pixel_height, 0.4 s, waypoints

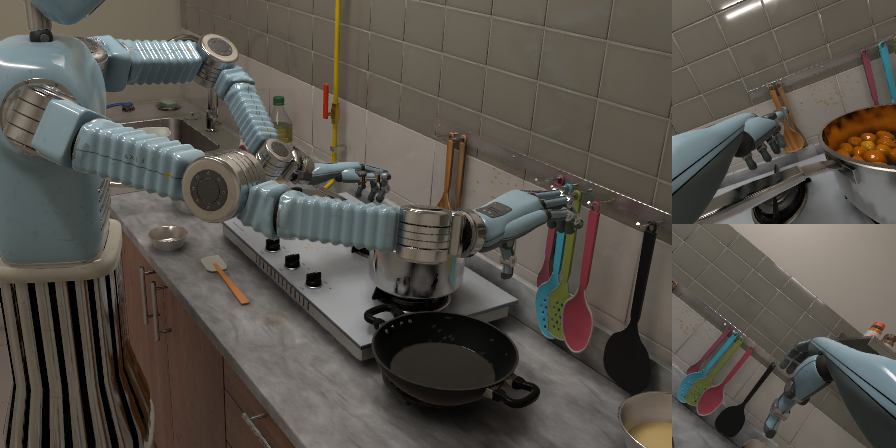R 303 480 1056, 41 87 28, 71 -50 49, 95, tips 16 34 126, 25 145 127, 6 145 127, -11 145 122, -28 148 106. L 86 636 1590, 40 91 -13, -78 26 -56, 0, tips 66 -133 68, 24 -124 113, 5 -129 120, -14 -121 115, -33 -106 97. Camera 779, 1 39 92, 100 -3 0

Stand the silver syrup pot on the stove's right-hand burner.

R531244300500500500499t500499500i500501500m500500500r500500500l500500500 L371186187500500500500t500500500i500500500m500500500r500500500l500499500
